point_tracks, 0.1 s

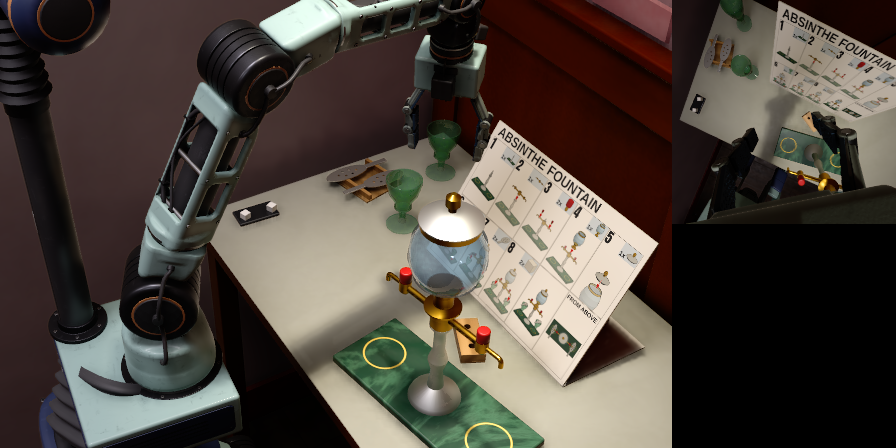R 175 -129 1547, 4 68 73, 94 21 -25, 93. Base. Camera 1222, 0 -77 -63
0: (448.3, 82.7, 1.459)
1: (410.5, 135.2, 1.561)
2: (479.7, 148.9, 1.533)
base: (0.000, 0.000, 0.000)

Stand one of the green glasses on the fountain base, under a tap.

0: (438.7, 88.5, 1.513)
1: (406.6, 136.0, 1.621)
2: (469.9, 155.0, 1.580)
